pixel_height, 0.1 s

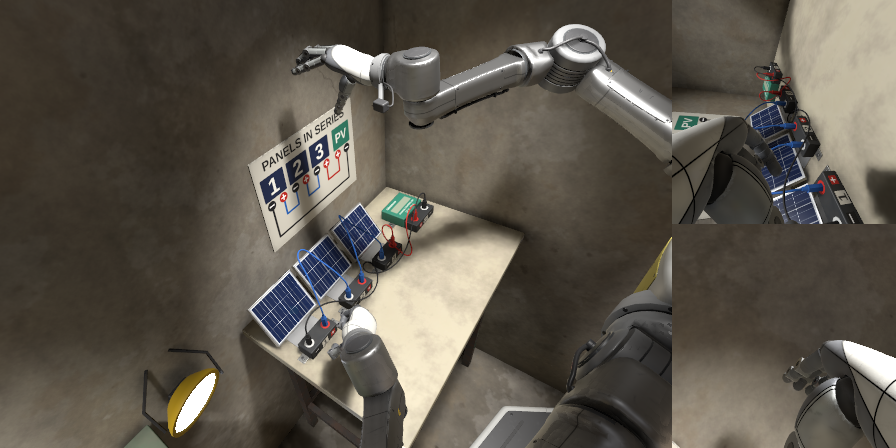R -71 320 807, -60 66 45, -61 -74 28, 104, tips 9 -10 133, 25 112 135, 7 113 135, -11 113 131. L -63 750 464, -58 75 32, -48 0 -88, 31, tips 14 -18 123, 16 -84 124, 7 -47 80, -11 -43 71. Base. Camera 915, -7 66 75, 99 10 0

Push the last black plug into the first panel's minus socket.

R317090594500500500500t500500500i500500500r500500500 L341335169499500498501t500500500i500500500m500500500r500500500 B500500500
